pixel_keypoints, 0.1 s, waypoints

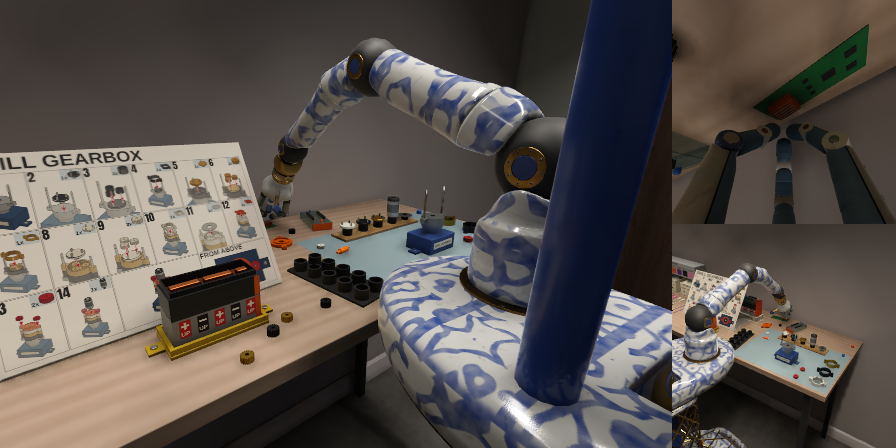R -203 -34 1063, -38 62 69, -82 -57 6, 8, tips 0 -14 146, 10 6 145, -9 5 144. Base. Camera 332, 2 -95 -30

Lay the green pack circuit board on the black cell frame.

R443440500437488499427477500t500500500i501500501m497502503 B500499500
